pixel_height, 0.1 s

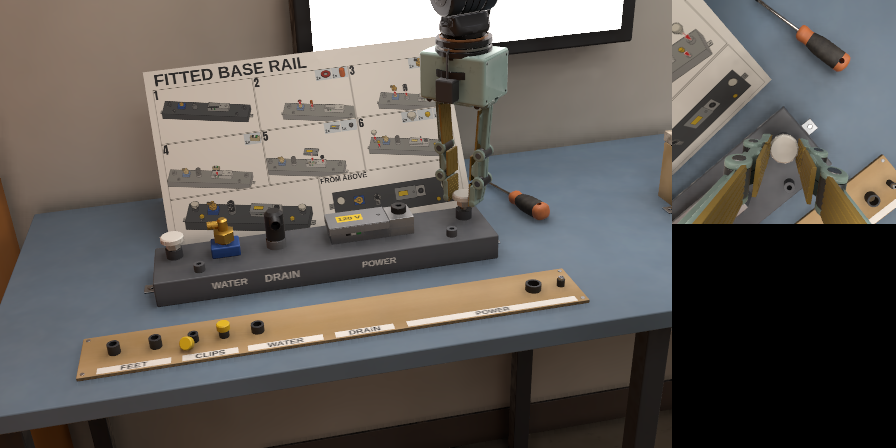R 181 576 1267, 0 100 0, 78 0 -62, 36. Base. Camera 677, -3 45 89, 100 6 0

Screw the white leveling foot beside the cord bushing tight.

R463187102500541500494 B500500500
